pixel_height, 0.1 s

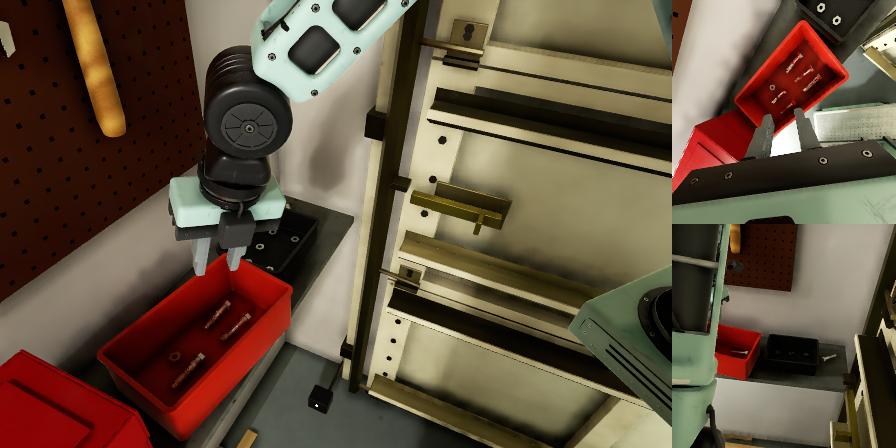R -126 362 364, -26 96 8, 87 19 45, 30. Camera 584, 4 63 78, 100 -6 0

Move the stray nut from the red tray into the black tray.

R204266215499496504500
